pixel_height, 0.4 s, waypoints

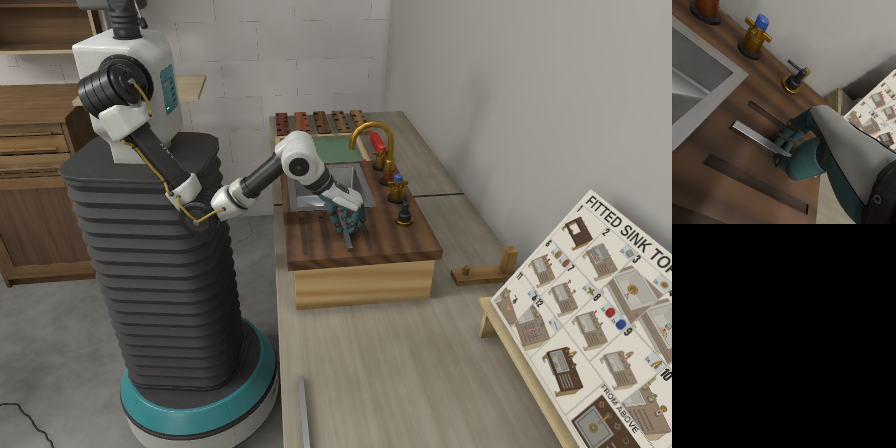R 27 622 962, 0 100 0, 99 -1 14, 7, tips 15 36 124, 23 57 125, 7 58 125, -10 42 56, -22 42 51. Base. Camera 786, 0 54 84, 100 -1 0

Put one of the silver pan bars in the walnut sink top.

R344223174500500500508t500495500i500504500m500504500r500500500l501499501 B500500500
